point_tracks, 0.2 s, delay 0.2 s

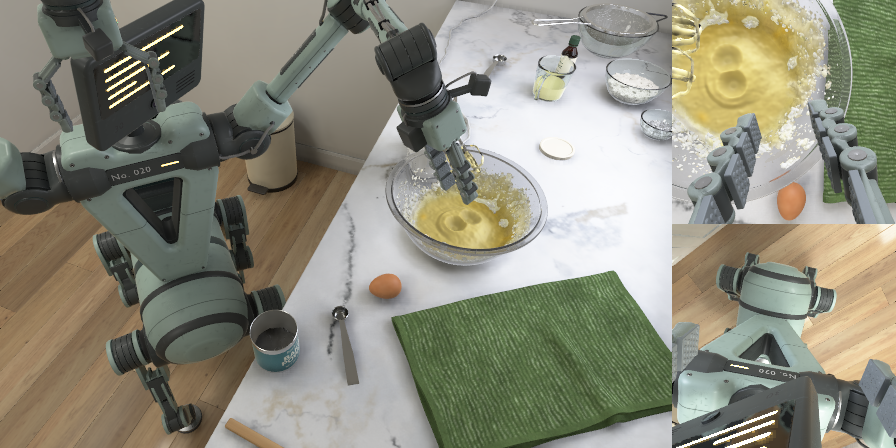R -319 -153 716, 0 69 73, -92 28 -27, 116. L 189 -62 778, 42 62 66, 47 48 -74, 40. Camera 720, 0 -69 -73
0: (84.6, 37.4, 0.629)
1: (162.5, 106.6, 0.735)
2: (64.7, 127.9, 0.698)
10: (433.4, 126.4, 0.698)
11: (468.3, 191.7, 0.756)
12: (443.2, 175.7, 0.800)

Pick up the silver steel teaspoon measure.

0: (84.7, 37.3, 0.629)
1: (162.6, 106.5, 0.735)
2: (64.8, 127.9, 0.698)
10: (416.0, 156.9, 0.681)
11: (446.6, 232.1, 0.723)
12: (441.1, 207.3, 0.770)
